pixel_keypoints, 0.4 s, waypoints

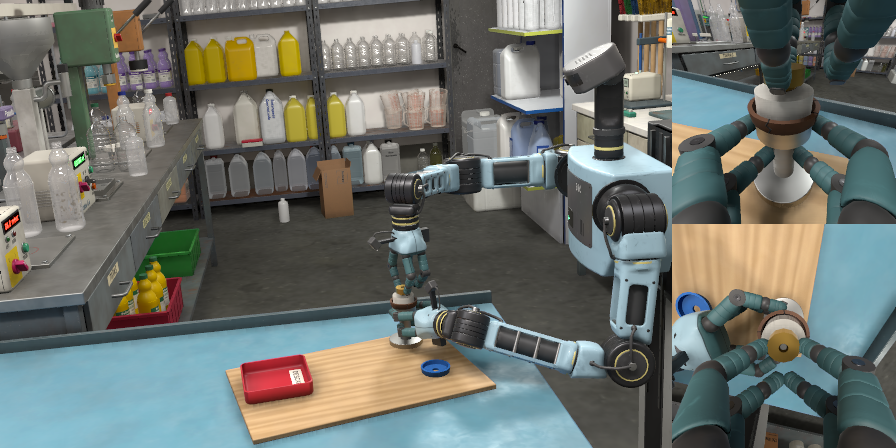R 164 135 1784, 9 96 27, -39 -22 89, 24, tips 18 -21 131, 19 20 131, -19 7 127, -19 -7 127. L 158 207 1790, -50 -1 86, 85 -21 49, 45, tips 19 31 130, 19 -31 131, -19 -16 130, -19 16 130. Base. Camera 771, -8 -96 -27

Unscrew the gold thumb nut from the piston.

R562510506572586516559587496t500509497i500486495m500498499r500502499 L602646500578632498560641502t500471489i500544478m500538475r500464479 B500500500
